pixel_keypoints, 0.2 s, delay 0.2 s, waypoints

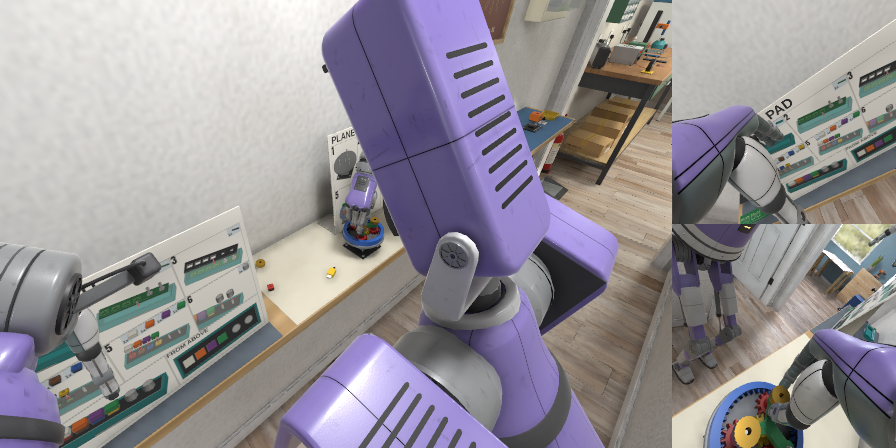R 70 6 928, -2 80 60, -39 55 -74, 9, tips 15 30 125, 15 64 126, 7 44 70, -10 40 62. L -286 151 401, -3 79 61, 76 41 -50, 96, tips 15 12 123, 21 -106 124, 4 -106 125, -13 -107 122. Base. Camera 1544, 3 -80 -61

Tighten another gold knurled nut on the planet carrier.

R528444500529500491522502509t501514496i502484495m500500495r500501495 L202586500275742500234652500 B500500500
